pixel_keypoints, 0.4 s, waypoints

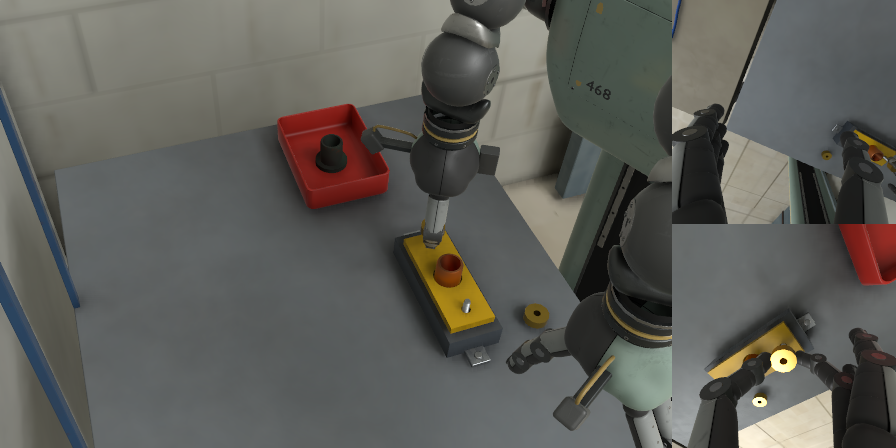R 120 0 958, -2 67 74, 19 -72 67, 22, tips 0 -21 144, 23 79 145, 0 18 146, -23 77 146. L 218 164 670, -2 67 74, -68 -55 48, 126, tips 0 76 145, 23 -74 147, 0 -74 147, -23 -74 147. Base. Camera 785, 2 -67 -74

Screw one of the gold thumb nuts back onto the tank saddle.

R607398509594519513597495503t500514495i500500500m500478491r500500500 L794666500 B500500500
